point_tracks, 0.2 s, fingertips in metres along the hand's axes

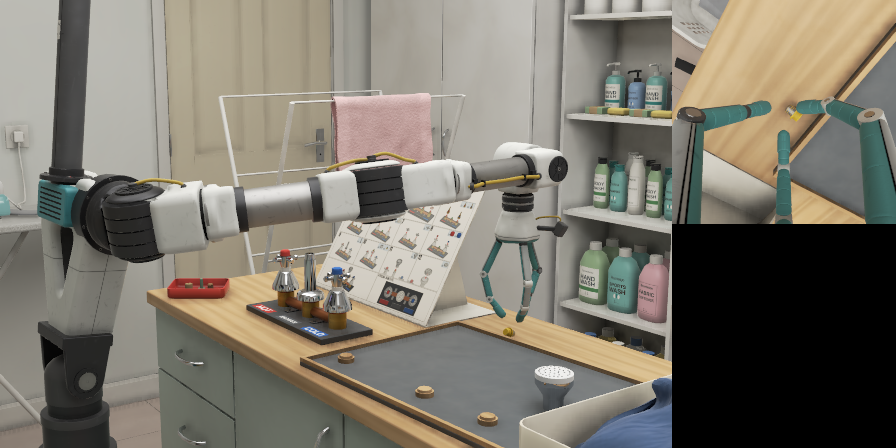R 346 172 1827, 1 98 18, -77 12 -63, 34, tips 0 -23 199, 20 11 199, -21 11 199. Base. Camera 1430, -1 -98 -18
0: (515.5, 251.4, 1.806)
1: (522.9, 309.6, 1.844)
2: (504.8, 314.8, 1.810)
3 thumb: (0.000, -0.023, 0.199)
4 index: (0.020, 0.011, 0.199)
5 middle: (-0.021, 0.011, 0.199)
base: (0.000, 0.000, 0.000)

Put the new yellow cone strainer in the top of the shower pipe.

0: (515.8, 252.9, 1.805)
1: (523.6, 311.2, 1.843)
2: (504.5, 316.1, 1.810)
3 thumb: (0.000, -0.024, 0.199)
4 index: (0.020, 0.012, 0.199)
5 middle: (-0.021, 0.012, 0.199)
